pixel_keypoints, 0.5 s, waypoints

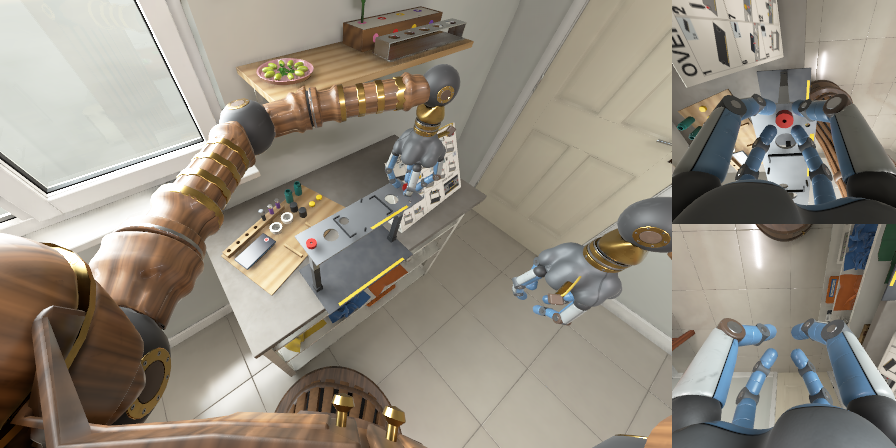R 480 173 585, 0 61 79, 19 -78 60, 38, tips 0 -29 179, 28 0 179, 0 29 178, -28 0 179. L 220 -121 746, 0 62 79, 98 18 -14, 39, tips 0 29 179, 29 0 179, 0 -29 179, -30 0 179. Base. Camera 820, 0 -61 -79

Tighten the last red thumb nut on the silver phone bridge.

R736574500702627496694588504t500500500i501500500m500499499r501500500 L581391502577441506564440498t500492499i491500498m500509498r510500498 B500500500
